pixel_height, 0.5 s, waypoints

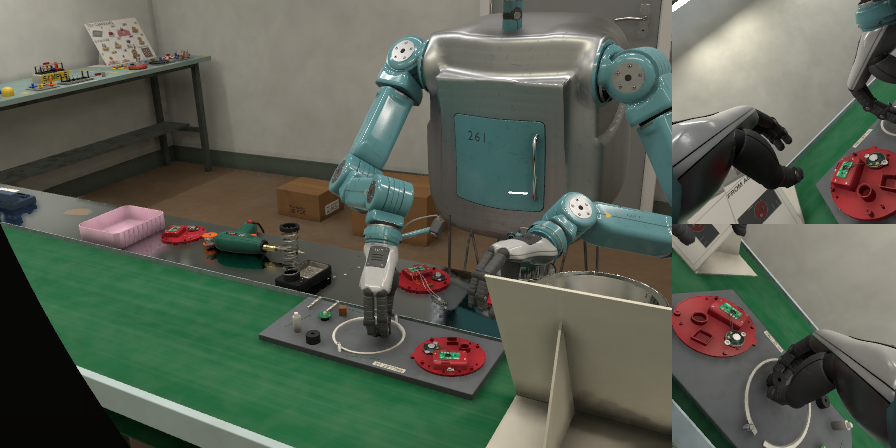R 44 585 1031, 0 100 -1, -37 -1 -93, 18, tips 15 28 125, 24 62 126, 7 61 126. L 200 506 935, -46 77 -44, 56 64 53, 38, tips 15 -21 124, 24 -73 125, 6 -73 125. Base. Camera 624, -2 36 93, 100 6 0

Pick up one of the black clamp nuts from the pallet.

R335291084490500504482t502521493i498490497m499491496 L486304118500500500501t500500500m500500500
